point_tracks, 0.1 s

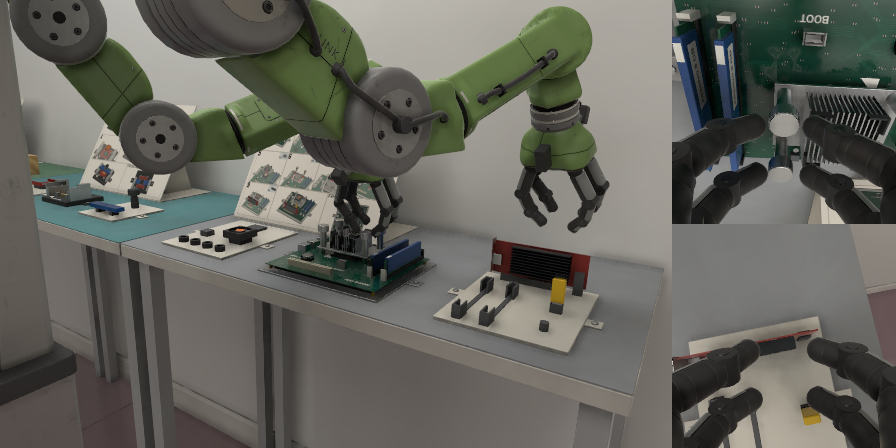R 335 -16 762, 29 80 52, 71 19 -68, 30, tips 18 -23 147, 18 23 147, -18 23 147, -18 -23 147. L 61 -1 913, 13 88 45, -84 -15 52, 23, tips 18 19 146, 18 -20 146, -18 -19 147, -18 19 146. Base. Camera 1192, 1 -97 -25
0: (555.8, 140.7, 0.699)
1: (544.7, 209.7, 0.779)
2: (578.4, 215.4, 0.745)
3: (0.018, -0.023, 0.147)
4: (0.018, 0.023, 0.147)
5: (-0.018, 0.023, 0.147)
6: (-0.018, -0.023, 0.147)
10: (362.1, 159.2, 0.859)
11: (358.8, 220.7, 0.925)
12: (379.7, 224.3, 0.902)
13: (0.018, 0.019, 0.146)
14: (0.018, -0.020, 0.146)
15: (-0.018, -0.019, 0.147)
16: (-0.018, 0.019, 0.146)
base: (0.000, 0.000, 0.000)

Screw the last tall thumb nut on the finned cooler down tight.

0: (555.8, 140.8, 0.700)
1: (544.7, 209.7, 0.779)
2: (578.6, 215.5, 0.745)
3: (0.018, -0.023, 0.146)
4: (0.018, 0.024, 0.147)
5: (-0.018, 0.024, 0.147)
6: (-0.018, -0.024, 0.147)
10: (366.8, 160.4, 0.857)
11: (354.4, 222.7, 0.917)
12: (374.7, 223.3, 0.915)
13: (0.018, 0.015, 0.146)
14: (0.018, -0.016, 0.146)
15: (-0.018, -0.015, 0.147)
16: (-0.018, 0.015, 0.146)
